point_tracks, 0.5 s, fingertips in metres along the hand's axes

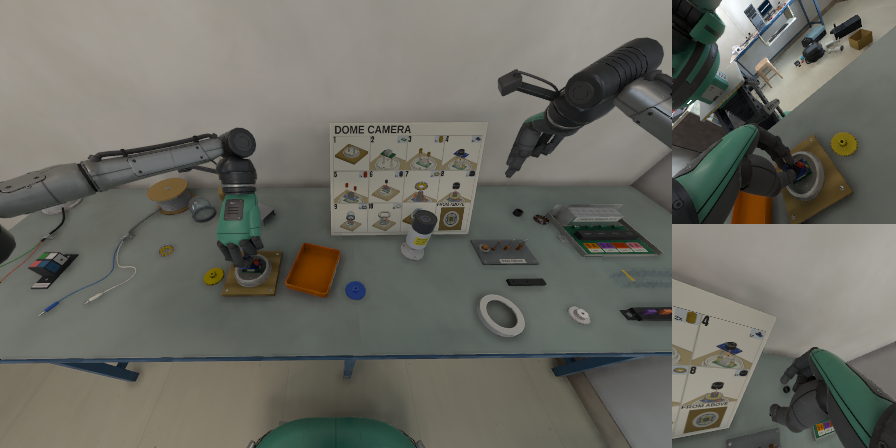R 387 -130 494, 1 67 74, 49 -64 58, 20, tips 14 23 125, 15 70 126, 6 44 74, -10 41 66, -21 39 59. L -193 66 480, 3 68 73, 0 -73 68, 5, tips 16 -37 125, 24 -56 125, 6 -59 126, -10 -42 56, -22 -42 51. Base. Head 0 32. Camera 1178, 0 -68 -74
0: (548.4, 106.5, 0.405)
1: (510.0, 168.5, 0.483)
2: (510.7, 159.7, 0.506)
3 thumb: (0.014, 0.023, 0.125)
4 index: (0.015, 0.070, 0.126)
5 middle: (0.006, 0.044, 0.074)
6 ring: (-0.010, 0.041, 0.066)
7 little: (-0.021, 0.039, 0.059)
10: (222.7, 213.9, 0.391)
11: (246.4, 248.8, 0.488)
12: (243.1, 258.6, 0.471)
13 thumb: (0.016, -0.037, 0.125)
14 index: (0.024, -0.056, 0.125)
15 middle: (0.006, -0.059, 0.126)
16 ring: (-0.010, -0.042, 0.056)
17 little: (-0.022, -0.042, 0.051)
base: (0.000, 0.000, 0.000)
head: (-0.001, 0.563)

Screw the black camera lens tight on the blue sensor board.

0: (548.4, 106.6, 0.405)
1: (510.0, 168.6, 0.483)
2: (510.7, 159.8, 0.505)
3 thumb: (0.015, 0.022, 0.125)
5 middle: (0.006, 0.044, 0.073)
7 little: (-0.022, 0.039, 0.059)
10: (223.1, 214.1, 0.392)
11: (245.9, 249.8, 0.487)
12: (242.4, 257.5, 0.473)
13 thumb: (0.015, -0.049, 0.121)
14 index: (0.023, -0.053, 0.124)
15 middle: (0.006, -0.053, 0.123)
17 little: (-0.022, -0.041, 0.051)
